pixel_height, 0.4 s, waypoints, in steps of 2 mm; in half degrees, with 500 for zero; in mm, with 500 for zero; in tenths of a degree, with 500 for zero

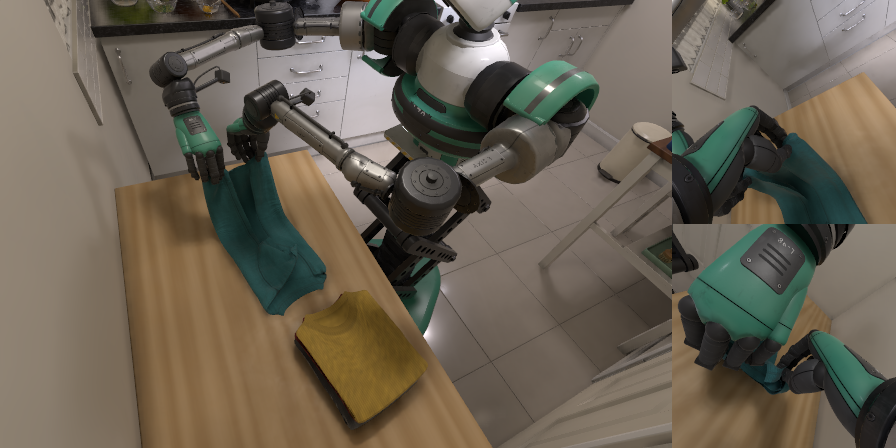R -213 548 585, 5 100 -6, 58 -8 -81, 0, tips 8 49 120, 19 55 126, 3 60 127, -13 49 122, -27 51 109. L -130 546 651, 4 100 -6, 59 -7 -80, 0, tips 16 -44 121, 18 -61 125, 4 -56 124, -12 -53 122, -28 -55 109. Base. Camera 1485, 8 76 64, 99 -11 0

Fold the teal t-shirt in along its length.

R220176476504500503500t511520489i501481491m502486493r500501500l500501500 L263159477508500505500t503477488i501520492m500505498r500500500l500500500 B500500500
